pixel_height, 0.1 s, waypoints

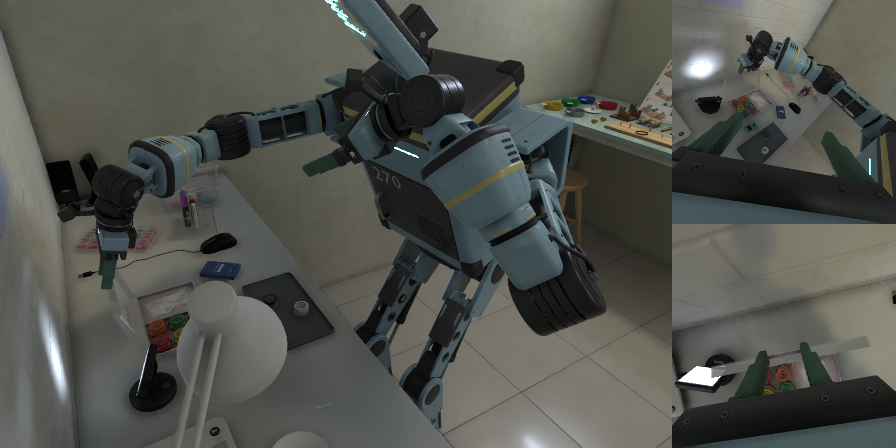R -483 596 796, -29 95 -15, -48 0 88, 44. L -12 284 741, -70 52 48, 41 -25 88, 110. Base. Camera 763, 0 50 86, 100 -1 0

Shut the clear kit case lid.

R115271173501500500499 L327147480500500500500 B500500500
